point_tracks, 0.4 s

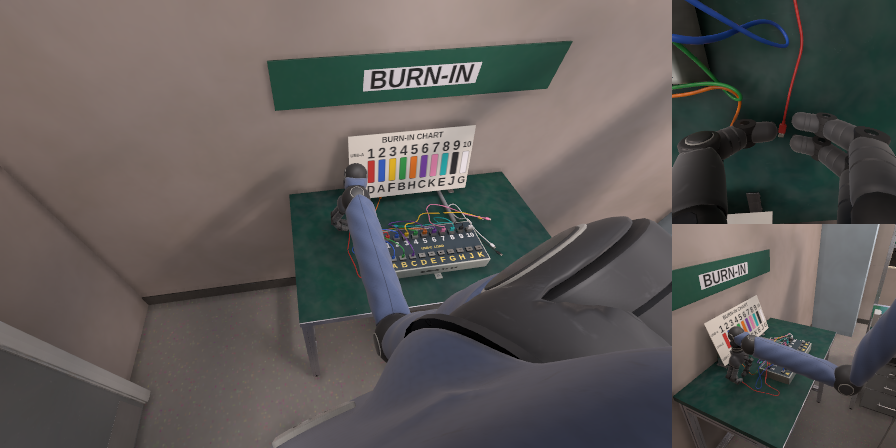R 55 10 1197, -3 64 76, -100 2 -6, 16, tips 0 -20 158, 15 18 160, -15 19 160. Base. Head -35 50. Camera 953, 0 -64 -77
0: (351.4, 204.3, 1.105)
1: (353.7, 225.5, 1.198)
2: (344.6, 225.6, 1.196)
3: (0.000, -0.020, 0.158)
4: (0.015, 0.018, 0.160)
5: (-0.015, 0.019, 0.160)
base: (0.000, 0.000, 0.000)
head: (-0.610, 0.874)

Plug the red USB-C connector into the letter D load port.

0: (351.3, 205.0, 1.107)
1: (353.7, 225.8, 1.200)
2: (344.7, 226.0, 1.198)
5: (-0.015, 0.018, 0.160)
head: (-0.607, 0.873)
